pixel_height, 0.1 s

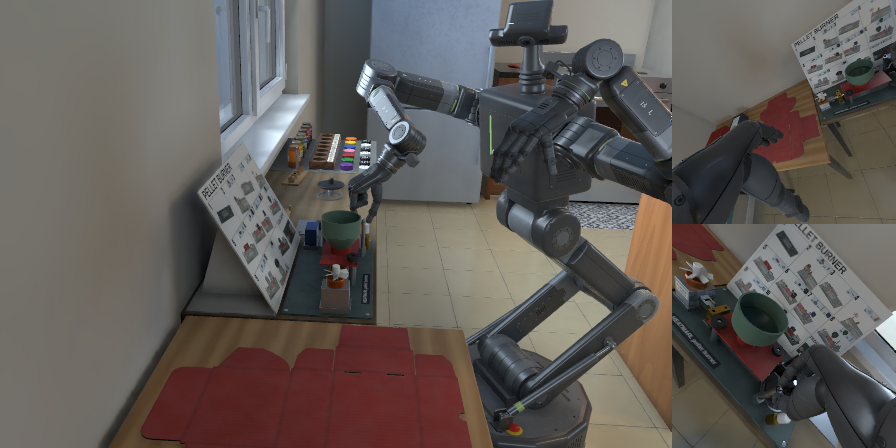R 80 521 1394, -1 100 -1, -98 -1 -19, 4, tips 16 34 124, 16 61 125, 6 45 62, -10 43 56, -22 42 51. L 351 296 1054, 0 100 0, 96 0 28, 96, tips 15 12 123, 21 -106 124, 4 -106 125, -13 -107 122, -28 -104 102. Base. Camera 630, 1 36 93, 100 -2 0

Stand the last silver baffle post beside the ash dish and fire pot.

R360198148500500500507t500495500i500504500m500499507r501497503l501497503 L523170333500500500500 B500500500
